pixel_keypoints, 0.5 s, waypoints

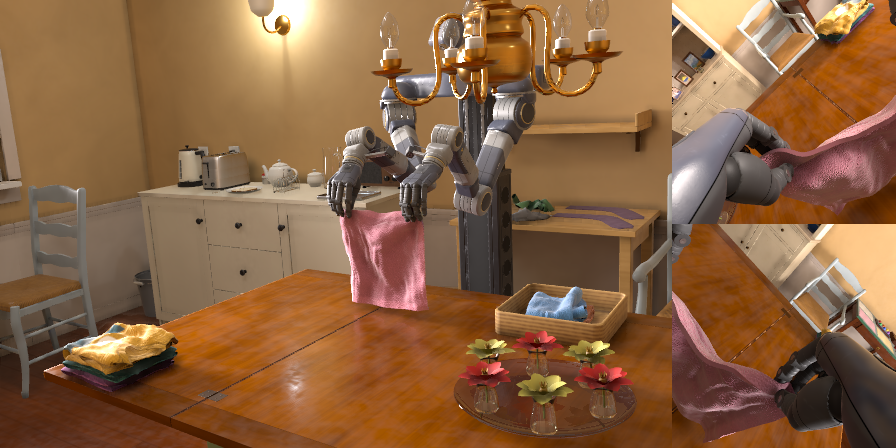R 35 -31 1869, -2 100 7, -40 5 -92, 0, tips 14 47 121, 22 59 126, 2 57 124, -13 52 122, -28 54 110. L 198 -20 1749, -2 100 7, 72 -3 70, 0, tips 15 -49 120, 21 -61 126, 5 -58 125, -12 -52 122, -28 -54 109. Base. Camera 1362, -7 -98 -19

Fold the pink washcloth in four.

R507405489507471489504472489t507532479i498473487m502489495r500500500l500500500 L571406488572477487567476487t506468479i498528487m500512494r500499500l500500500 B500500500
